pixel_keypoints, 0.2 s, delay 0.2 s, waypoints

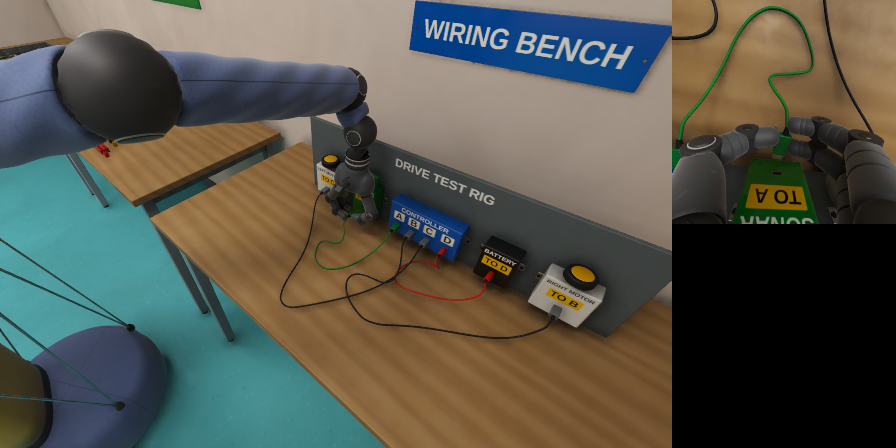R 41 -18 897, -5 72 69, -80 -44 40, 7, tips 0 -16 158, 15 13 160, -15 14 160. Base. Camera 648, -1 -74 -67

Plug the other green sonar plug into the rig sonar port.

R521438502518489510512485504t500518488i500485491m500482490 B500500500
